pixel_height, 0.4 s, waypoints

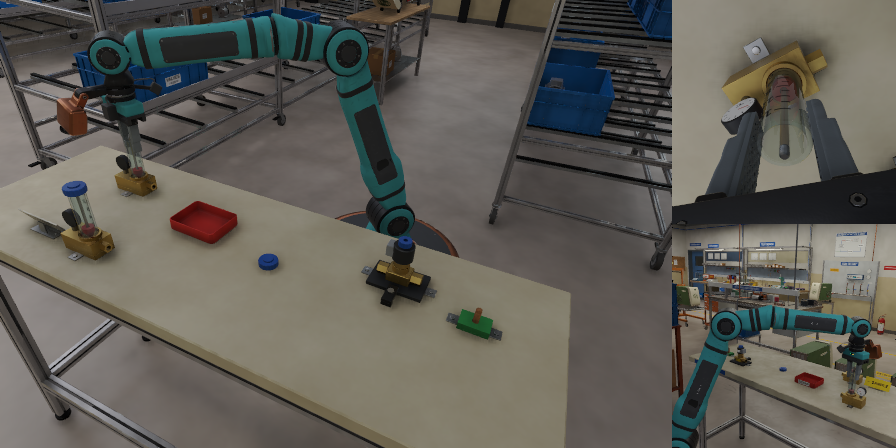R -495 488 1016, 0 100 0, 76 0 -65, 33. Base. Camera 620, 3 57 82, 100 -5 0

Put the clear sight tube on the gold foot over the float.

R132144132500499500517 B500500500
